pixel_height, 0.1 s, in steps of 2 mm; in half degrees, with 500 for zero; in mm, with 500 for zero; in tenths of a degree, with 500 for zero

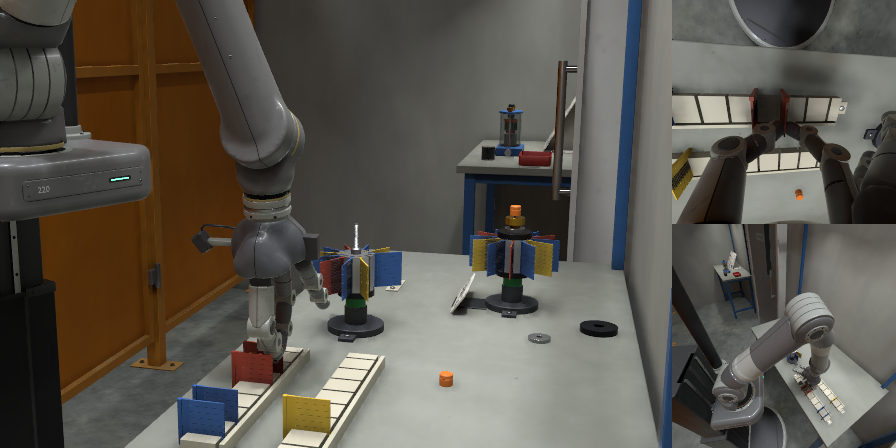R -79 377 1093, 4 99 12, 26 -13 96, 0, tips 0 -11 176, 30 123 158, 0 10 178, -30 121 161. Base. Camera 1296, 0 20 98, 100 0 0

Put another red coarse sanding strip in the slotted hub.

R275340460500500500501t500518490i500492506m500472484r500494505
